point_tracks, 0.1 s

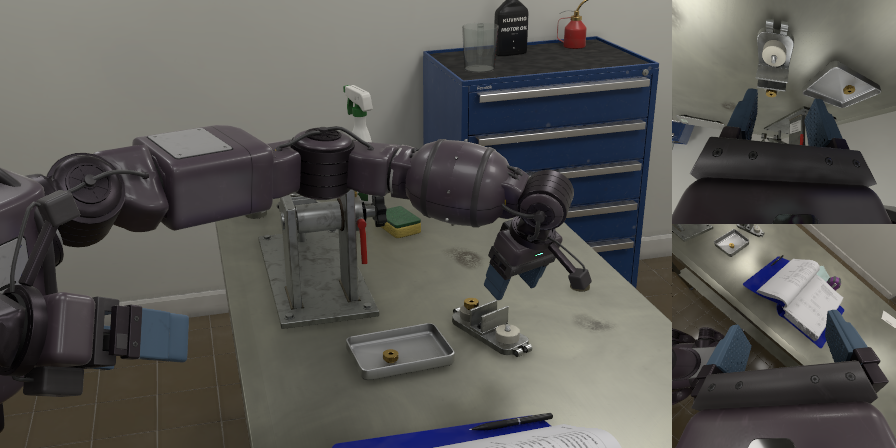R -172 102 761, 67 18 72, 74 -17 -65, 94. L 281 91 1414, -16 73 67, -85 24 -46, 60. Camera 800, -4 -92 -40
0: (3.4, 328.2, 0.675)
1: (97.3, 346.6, 0.798)
2: (175.9, 336.1, 0.723)
10: (533.9, 225.4, 1.334)
11: (491.4, 286.7, 1.395)
12: (529.4, 273.4, 1.433)

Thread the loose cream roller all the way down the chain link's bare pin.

0: (3.2, 328.1, 0.674)
1: (97.2, 346.6, 0.798)
2: (175.8, 336.1, 0.723)
10: (534.3, 224.6, 1.332)
11: (491.5, 286.0, 1.393)
12: (529.6, 272.7, 1.431)
